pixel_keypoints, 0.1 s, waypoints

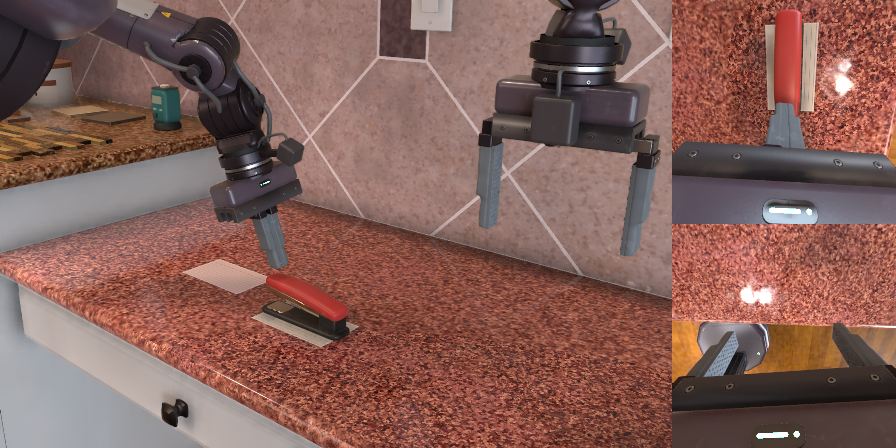R 187 1 609, -1 95 32, 83 18 -52, 110. L -79 46 964, 26 93 27, -71 37 -60, 0. Camera 429, 1 -95 -32

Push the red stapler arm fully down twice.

R732287499645480499797522499 L416421503433553502446543504
